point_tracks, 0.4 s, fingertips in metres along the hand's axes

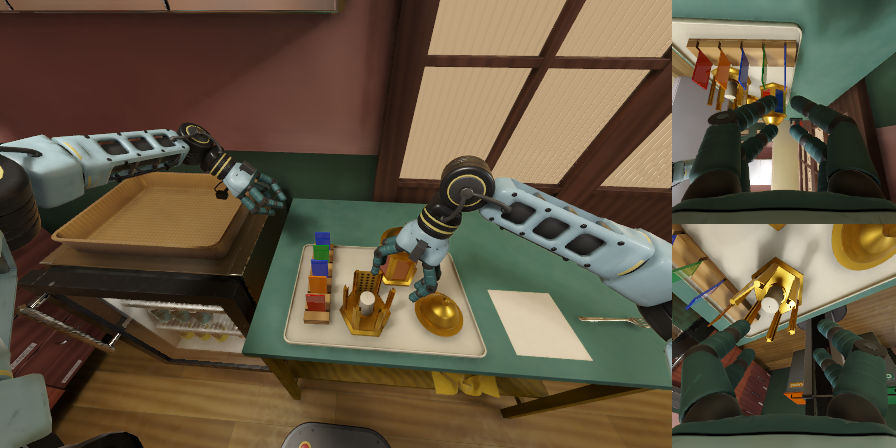R 125 107 454, -27 75 60, 79 53 -30, 69, tips 19 -43 131, 19 43 131, -19 43 131, -19 -43 131. L -158 -52 590, 69 54 48, 4 -70 72, 12, tips 19 14 131, 19 -14 131, -19 -14 131, -19 14 131. Base. Camera 1409, 0 -72 -70
0: (427.7, 232.8, 0.382)
1: (378.0, 263.0, 0.467)
2: (416.8, 289.5, 0.440)
3 thumb: (0.019, -0.043, 0.131)
4 index: (0.019, 0.043, 0.131)
5 middle: (-0.019, 0.043, 0.131)
6 ring: (-0.019, -0.043, 0.131)
10: (233.3, 173.9, 0.532)
11: (276.2, 199.4, 0.601)
12: (273.4, 207.1, 0.578)
13 thumb: (0.019, 0.014, 0.131)
14 index: (0.019, -0.014, 0.131)
15 middle: (-0.019, -0.014, 0.131)
16 ring: (-0.019, 0.014, 0.131)
base: (0.000, 0.000, 0.000)

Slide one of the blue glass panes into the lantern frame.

0: (458.3, 239.6, 0.379)
1: (398.5, 261.8, 0.468)
2: (430.6, 298.4, 0.427)
4 index: (0.019, 0.044, 0.131)
10: (233.3, 173.9, 0.532)
11: (276.3, 199.4, 0.601)
12: (273.4, 207.1, 0.578)
14 index: (0.019, -0.015, 0.131)
15 middle: (-0.019, -0.015, 0.131)
16 ring: (-0.019, 0.015, 0.131)
